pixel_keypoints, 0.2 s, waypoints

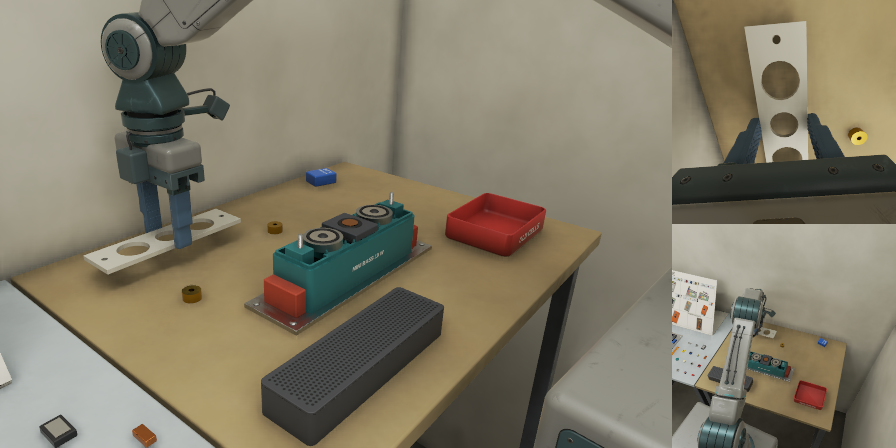R -213 8 698, -1 91 41, 77 27 -57, 52. Camera 1138, 2 -91 -41

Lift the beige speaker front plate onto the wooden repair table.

R324403518321525513349547522
